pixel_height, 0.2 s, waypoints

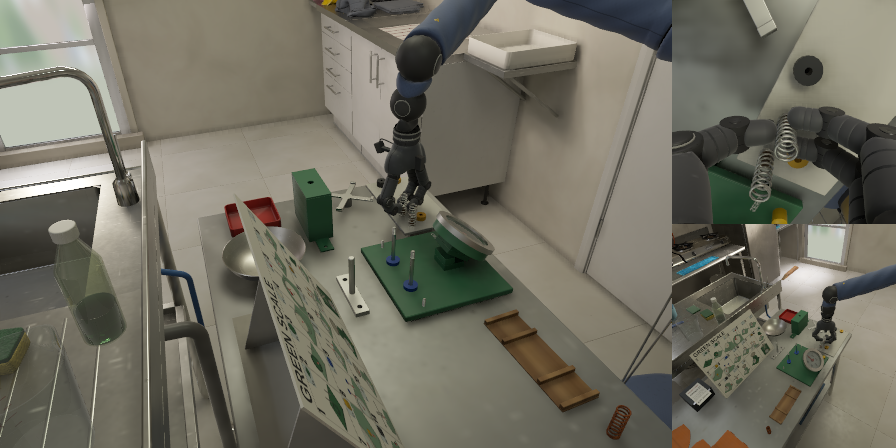R 141 625 998, 0 100 0, 73 0 69, 8, tips 0 -18 158, 15 12 160, -15 13 160. Base. Camera 650, -2 55 83, 100 3 0

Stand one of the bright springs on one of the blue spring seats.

R401207027500500500492t500503499i500498499m500497498 B500500500
